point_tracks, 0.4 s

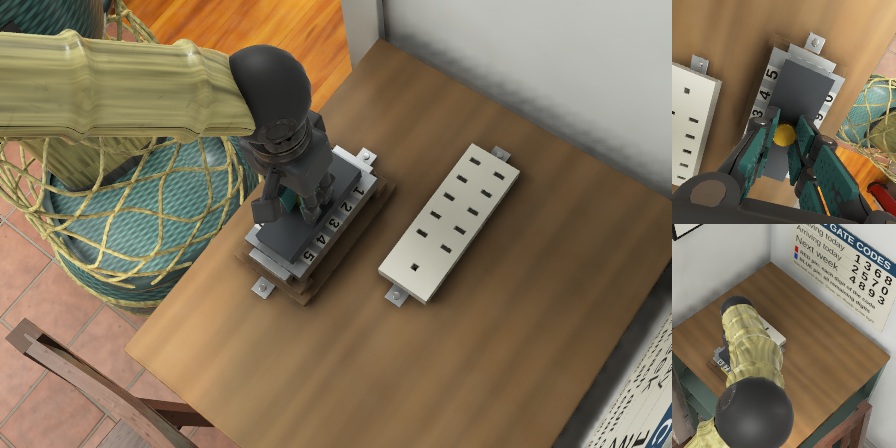R -36 -35 844, 12 35 93, -85 -45 28, 22. Camera 858, -11 -35 -93
0: (285.6, 149.0, 0.733)
1: (319.3, 201.5, 0.838)
2: (290.1, 186.1, 0.850)

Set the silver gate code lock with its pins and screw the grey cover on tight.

0: (284.4, 149.0, 0.731)
1: (323.4, 204.7, 0.834)
2: (283.8, 183.4, 0.850)
